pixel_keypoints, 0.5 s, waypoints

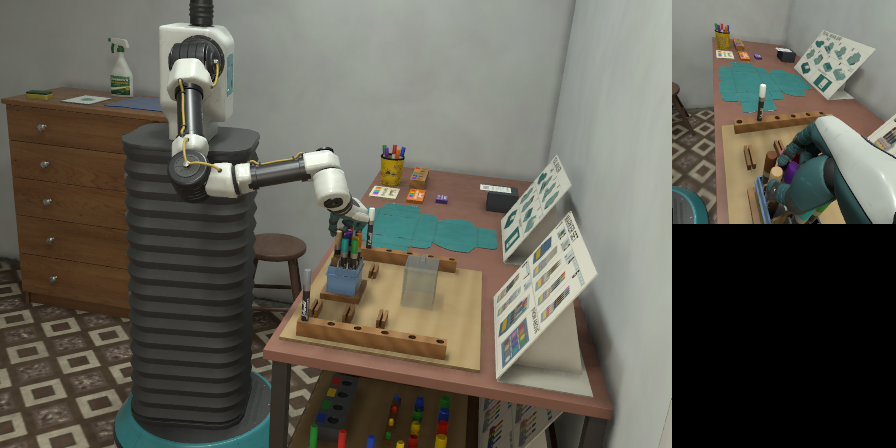R 11 15 1682, -25 68 69, 77 -30 57, 11, tips 16 28 124, 15 63 126, 6 45 63, -10 43 56, -22 41 51. Base. Camera 731, 7 -94 -32

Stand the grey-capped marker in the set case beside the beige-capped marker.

R507456446490512450502505452t499498500i499506500m500500509r501497510l500499507 B500500500
